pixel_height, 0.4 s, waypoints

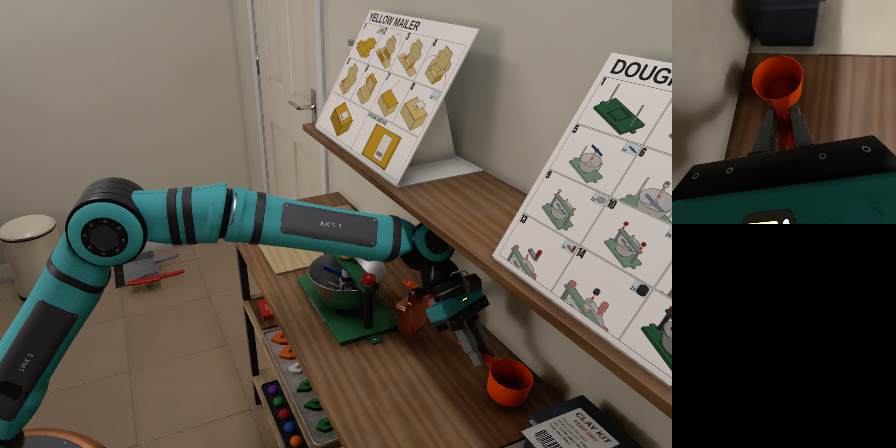R 250 662 768, 42 76 -49, -76 0 -65, 19. Base. Camera 722, -1 45 89, 100 2 0

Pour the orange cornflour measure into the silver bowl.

R486357046506501505481 B500500500
